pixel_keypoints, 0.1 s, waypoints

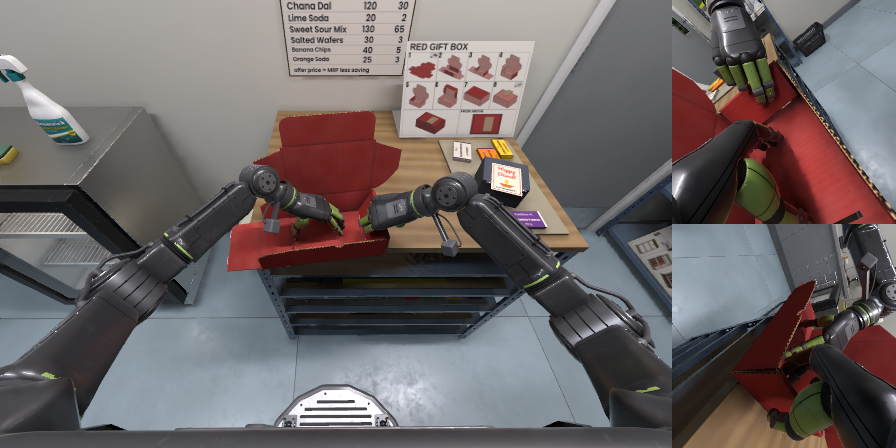R 110 4 680, -4 17 98, -99 14 -6, 35, tips 15 23 124, 24 74 125, 6 71 125, -10 40 66, -21 39 60. L -46 26 707, 3 60 80, -99 14 -7, 96, tips 18 10 123, 21 -105 124, 5 -106 126, -13 -107 121, -28 -104 102. Base. Head 0 52. Camera 1437, 0 -62 -79

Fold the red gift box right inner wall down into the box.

R554485502552497501534502502t500499500i500494499m500500500r500499500l501500500 L476477518458526511501517514t499498500i500500500m499504501r500501500l500500500 B500500499 E498500
